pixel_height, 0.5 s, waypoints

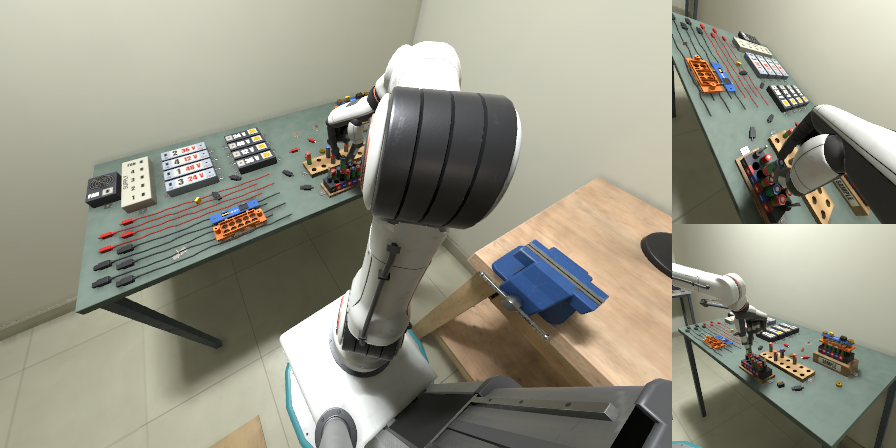R 22 447 606, -3 100 3, -86 -4 51, 5, tips 21 47 176, 23 81 178, 9 65 89, -14 60 80, -31 60 72. Base. Camera 589, 0 80 60, 100 0 0

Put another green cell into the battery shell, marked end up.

R341162114499500500495t501510497i501491497m500500500r499501499l501500500 B500500500
